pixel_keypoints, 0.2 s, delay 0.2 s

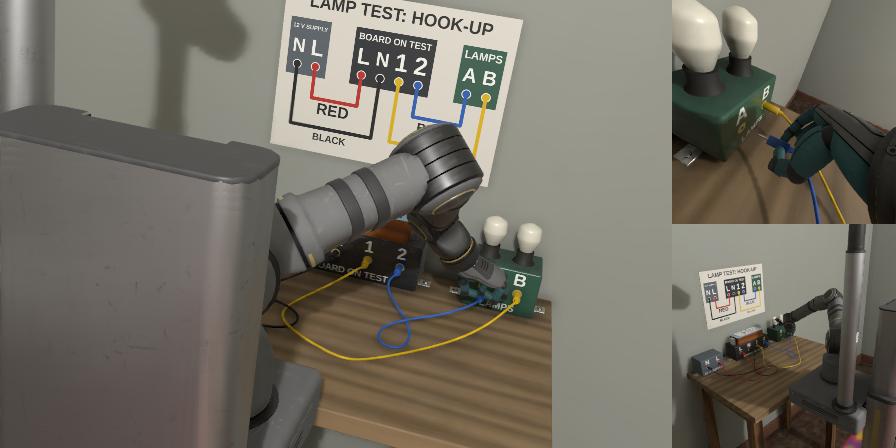R 246 129 1333, -4 67 74, 95 25 -17, 3, tips 15 27 90, 16 47 91, 6 38 52. Base. Camera 596, 13 -93 -35

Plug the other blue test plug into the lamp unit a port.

R656543513638609511648614511t501506497i501495497m500500500
